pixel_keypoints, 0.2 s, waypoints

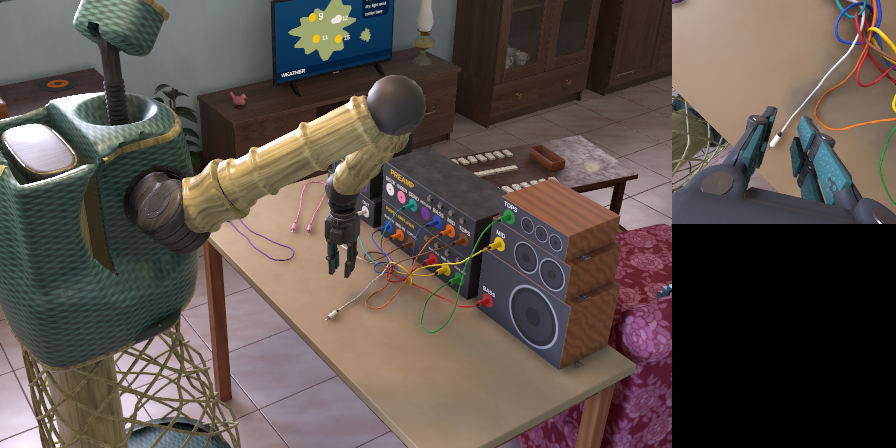R 15 109 2205, -1 86 52, 94 19 -29, 30. Base. Camera 1350, 1 -86 -52

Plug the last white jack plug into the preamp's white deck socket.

R506532500497585502514594498 B500500500
